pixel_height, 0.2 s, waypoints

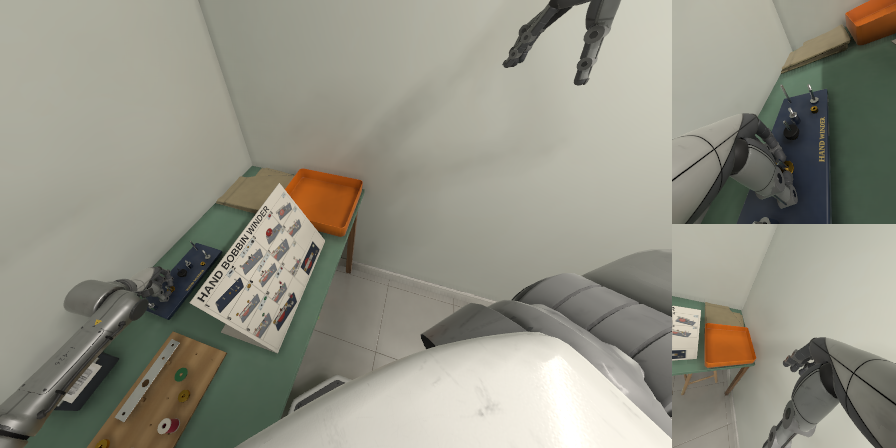R 374 120 477, 0 100 0, -45 0 90, 104, tips 9 -10 133, 25 112 135, 7 113 135, -11 113 131. L -556 713 325, 10 99 3, 27 0 -96, 6, tips 17 -35 123, 18 -68 123, 7 -48 68, -11 -47 60. Base. Camera 735, 0 76 65, 100 0 0

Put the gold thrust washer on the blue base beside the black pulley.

R543066615500500500500 L169289022500500500494t500495498i501504498m500500500r500500500 B500500500
